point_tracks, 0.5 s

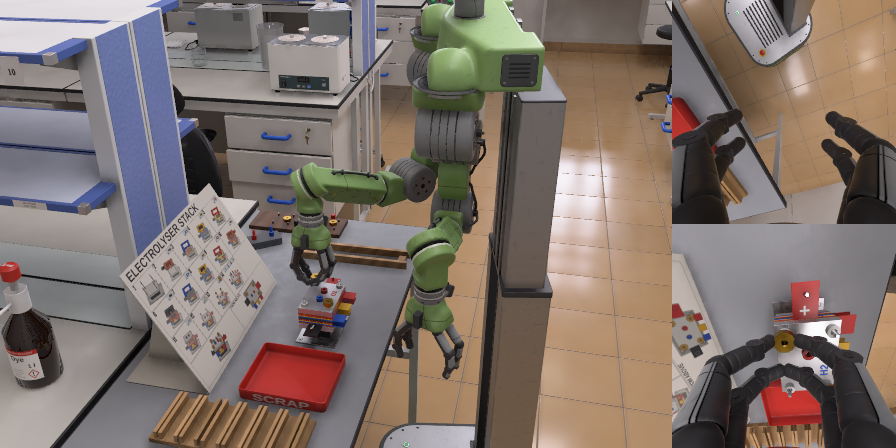R -57 134 1763, 2 91 41, 94 13 -32, 18, tips 19 -16 146, 18 18 146, -18 5 142, -18 -5 142. L 188 274 1469, 4 88 48, 79 27 -56, 93, tips 18 54 147, 18 -54 147, -18 -55 146, -18 55 147. Base. Camera 1076, -4 -88 -48
0: (310.3, 233.2, 1.713)
1: (304.7, 276.1, 1.769)
2: (319.0, 278.4, 1.757)
3: (0.019, -0.016, 0.146)
4: (0.018, 0.018, 0.146)
5: (-0.018, 0.005, 0.142)
6: (-0.018, -0.005, 0.142)
10: (428.0, 308.4, 1.411)
11: (450.5, 367.0, 1.437)
12: (403.5, 346.5, 1.500)
13: (0.018, 0.054, 0.147)
14: (0.018, -0.054, 0.147)
15: (-0.018, -0.055, 0.146)
16: (-0.018, 0.055, 0.147)
base: (0.000, 0.000, 0.000)

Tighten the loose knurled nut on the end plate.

0: (308.2, 232.0, 1.719)
1: (307.2, 271.8, 1.786)
2: (307.8, 276.9, 1.766)
3: (0.019, 0.000, 0.139)
4: (0.018, -0.007, 0.135)
5: (-0.018, -0.007, 0.136)
6: (-0.018, 0.006, 0.136)
10: (428.0, 308.5, 1.411)
11: (450.6, 367.1, 1.437)
12: (403.4, 346.6, 1.500)
14: (0.018, -0.055, 0.147)
16: (-0.018, 0.055, 0.146)
